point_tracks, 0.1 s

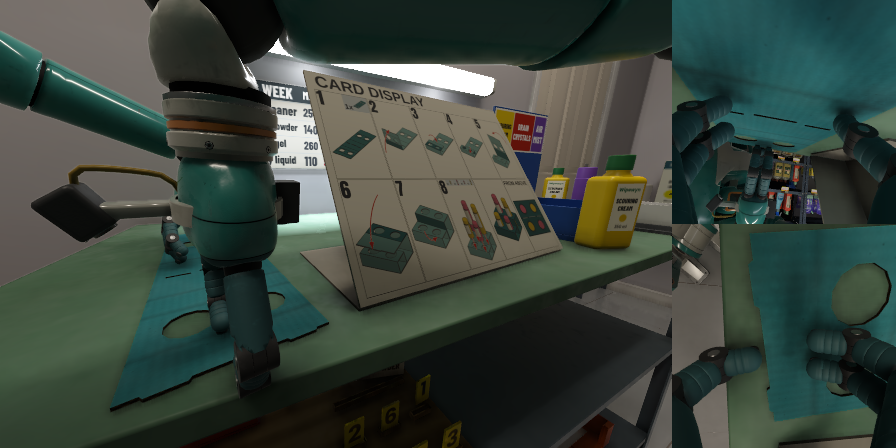R -77 98 183, -7 95 29, -53 -28 80, 31, tips 0 -24 129, 12 23 131, -12 23 131. L -202 39 375, 40 83 -39, 75 -4 67, 78, tips 0 48 145, 12 -47 146, -12 -48 146. Base. Head 17 11. Camera 135, 0 -98 -20
0: (230.3, 198.4, 0.147)
1: (246.6, 368.6, 0.162)
2: (234.9, 323.6, 0.203)
3: (0.000, -0.024, 0.129)
4: (0.012, 0.023, 0.131)
5: (-0.012, 0.023, 0.131)
10: (202.3, 190.8, 0.422)
11: (243.9, 243.2, 0.408)
12: (178.7, 249.7, 0.342)
13: (0.000, 0.048, 0.145)
14: (0.012, -0.047, 0.146)
15: (-0.012, -0.048, 0.146)
base: (0.000, 0.000, 0.000)
head: (0.300, 0.200)

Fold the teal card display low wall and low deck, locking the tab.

0: (229.5, 202.7, 0.148)
1: (245.6, 371.3, 0.163)
2: (234.2, 326.2, 0.204)
3: (0.000, -0.025, 0.129)
4: (0.012, 0.023, 0.130)
5: (-0.012, 0.023, 0.130)
10: (202.4, 195.6, 0.423)
11: (243.8, 248.2, 0.409)
12: (178.5, 255.6, 0.343)
15: (-0.012, -0.047, 0.146)
